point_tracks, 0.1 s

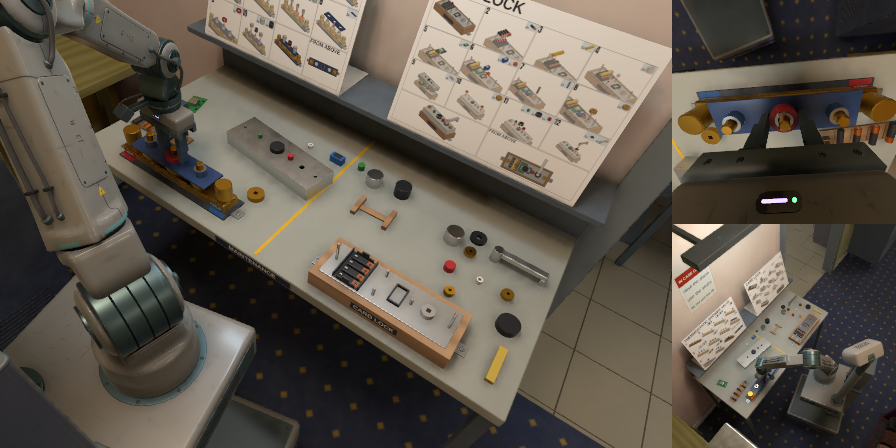R -351 -156 979, -10 65 75, -83 -47 30, 41. Base. Camera 745, 11 -66 -75
0: (163.8, 104.4, 0.890)
1: (184.0, 157.3, 0.970)
2: (163.8, 145.4, 0.989)
base: (0.000, 0.000, 0.000)

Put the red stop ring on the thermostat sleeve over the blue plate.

0: (164.5, 108.2, 0.896)
1: (182.8, 159.5, 0.979)
2: (166.1, 149.6, 0.994)
